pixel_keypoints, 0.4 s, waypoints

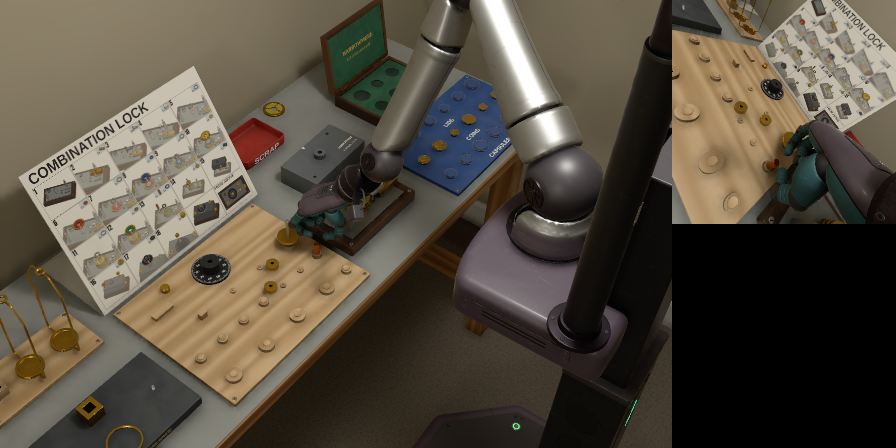R -34 28 1692, 0 70 71, -98 -14 13, 9, tips 17 30 105, 18 64 106, 6 43 72, -10 40 64, -21 39 58. Base. Camera 1272, 0 -70 -71

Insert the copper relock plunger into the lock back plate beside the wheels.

R479471510489538509471535510t500498501i499503501m500500502r500500502l500500501 B500500500
